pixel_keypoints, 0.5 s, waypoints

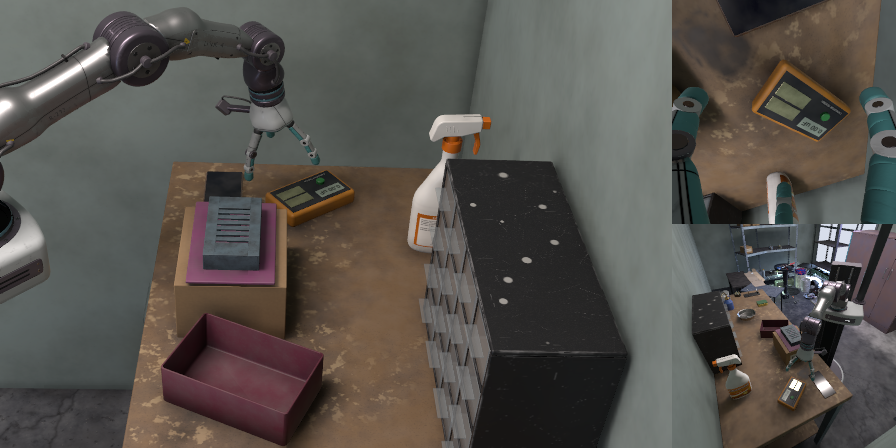R -103 -123 1680, 9 72 69, 71 -54 46, 119, tips 0 -69 123, 60 35 123, -59 34 123. Camera 1056, 6 -79 -61

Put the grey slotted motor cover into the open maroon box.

R417292436403418426444350447t500501500i500500500m499501500
